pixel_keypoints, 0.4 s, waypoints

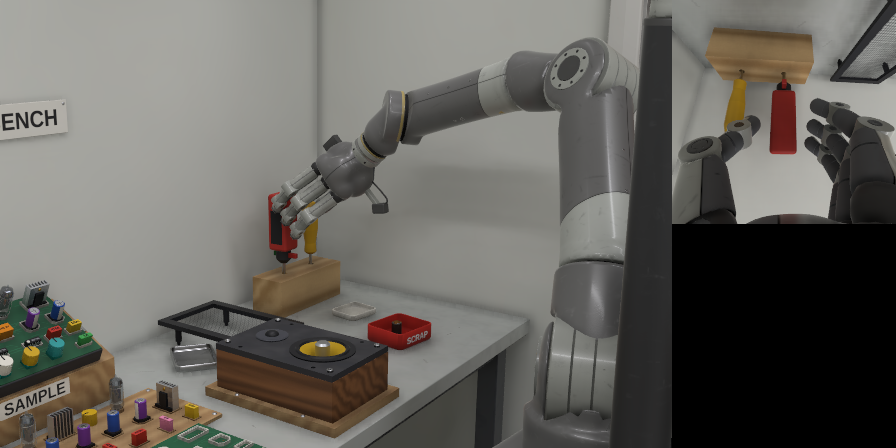R -59 -20 1615, -62 57 54, -56 17 -81, 63, tips 0 -45 176, 30 42 178, 0 42 178, -30 43 178. Base. Camera 1341, 1 -97 -23

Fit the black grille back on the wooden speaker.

R503388491483444500446458481t500479500i500522500m500522500r500521500 B500500500
